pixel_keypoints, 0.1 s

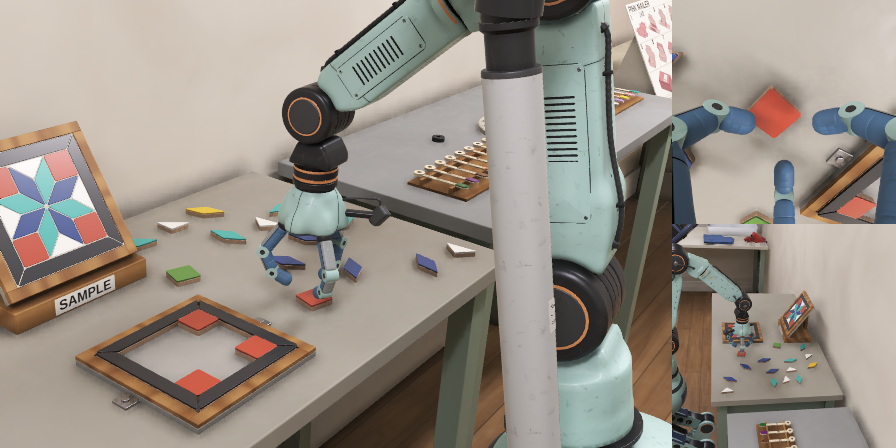R -37 86 1197, -6 92 39, -59 28 -76, 50, tips 0 -33 134, 28 17 134, -28 16 133. Base. Camera 597, 5 -91 -40

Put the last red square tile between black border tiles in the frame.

R479489512491591515459620513t500500500i500500500m499500500
